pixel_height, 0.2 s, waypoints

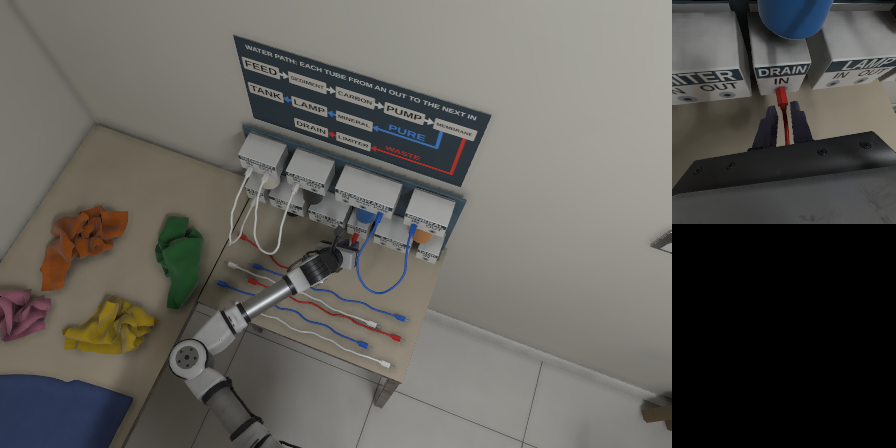R 33 1453 578, 43 69 58, 90 -26 -36, 19. Base. Camera 1535, -1 91 40, 100 1 0

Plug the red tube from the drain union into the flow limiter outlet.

R349244084501499500500 B500500500
